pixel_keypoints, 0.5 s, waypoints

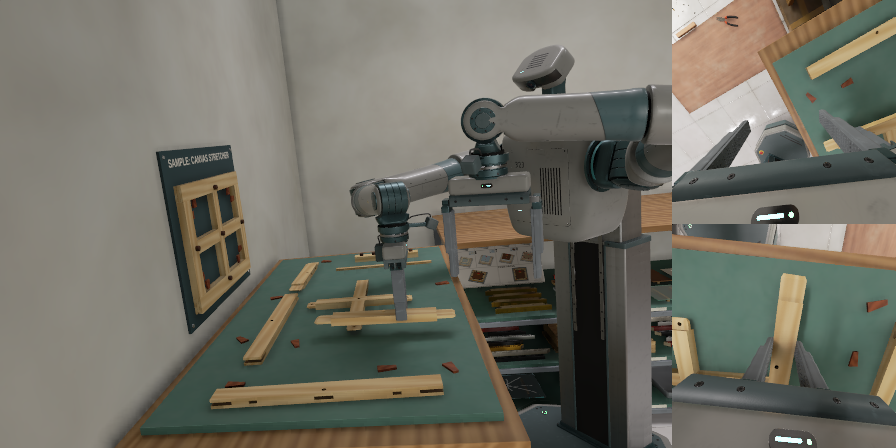R 149 197 1114, 12 98 17, -17 19 -97, 39. L 278 80 860, 12 98 18, -89 3 45, 128. Base. Camera 1314, -12 -98 -17

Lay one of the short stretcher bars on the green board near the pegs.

R542516625555580607540587639 L651466501 B500500500
